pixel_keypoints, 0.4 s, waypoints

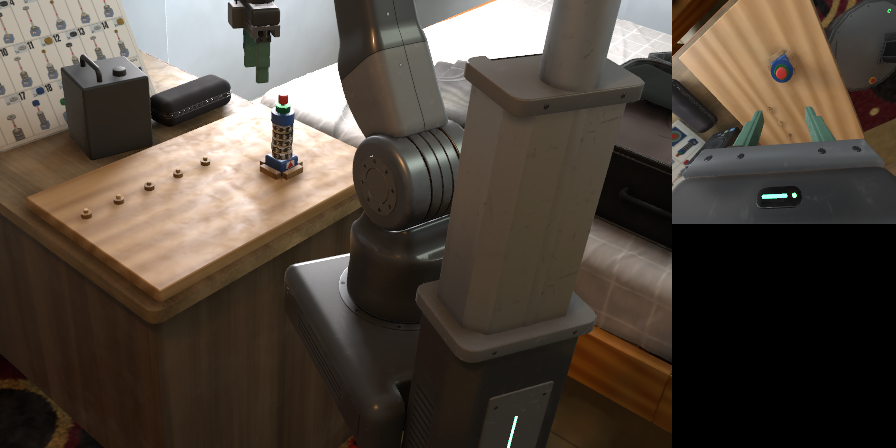R -137 -267 1403, -6 83 55, 36 53 -76, 59. Base. Camera 797, 6 -83 -55

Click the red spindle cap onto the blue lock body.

R409164495403255495416281495 B500500500
